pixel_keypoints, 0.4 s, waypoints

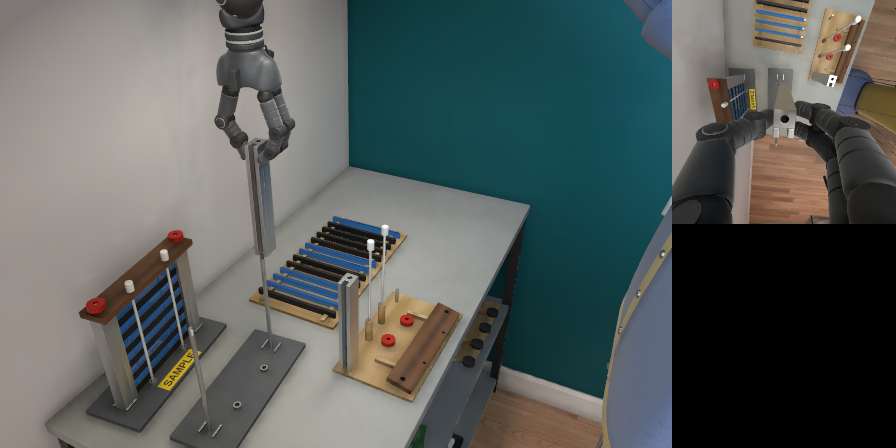R -139 -130 1024, 3 86 52, 92 18 -35, 20, tips 0 -22 176, 15 21 178, -15 20 177. Base. Camera 907, -2 -86 -52

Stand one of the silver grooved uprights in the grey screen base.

R405293507406389506418392511t500522491i500481492m500480491 B500500500
